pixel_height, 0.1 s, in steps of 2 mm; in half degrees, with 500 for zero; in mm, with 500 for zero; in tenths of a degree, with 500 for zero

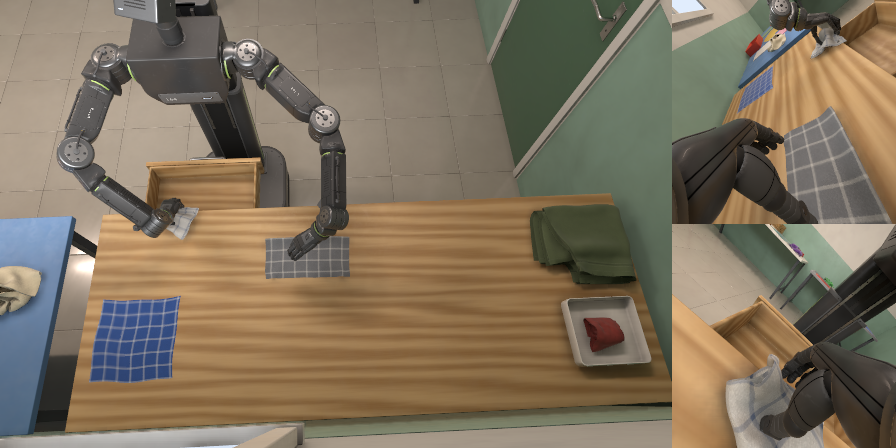R -587 1422 622, 0 100 5, -5 -5 100, 49, tips 13 9 105, 17 69 105, 4 72 105, -11 70 102, -22 69 93. L -102 1330 470, 0 100 0, 92 0 38, 81, tips 12 10 103, 18 -89 104, 3 -90 106, -11 -91 102, -23 -85 87. Base. Camera 2217, 0 92 38, 100 0 0

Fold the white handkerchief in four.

R173214397500500500494t500498500i500502500m500499500r500498500l499498499 L304245444t500500500i500499500m500500500r500500500l500498498 B500500500
